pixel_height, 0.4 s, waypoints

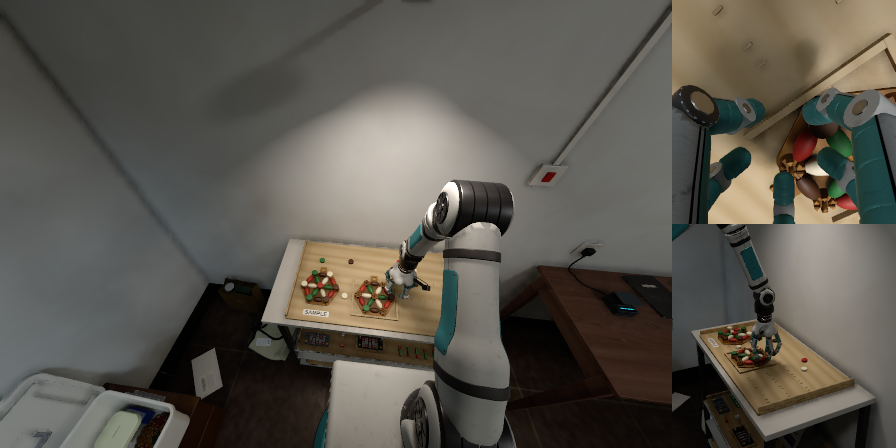R 266 873 484, 0 100 0, -99 0 14, 56, tips 0 -36 146, 34 -11 147, 21 29 147, -21 29 146, -33 -11 146. Base. Camera 954, 0 71 70, 100 0 0

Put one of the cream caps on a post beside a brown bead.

R415265068499514499503t500499500i502500500m501501500r499501500l499499500
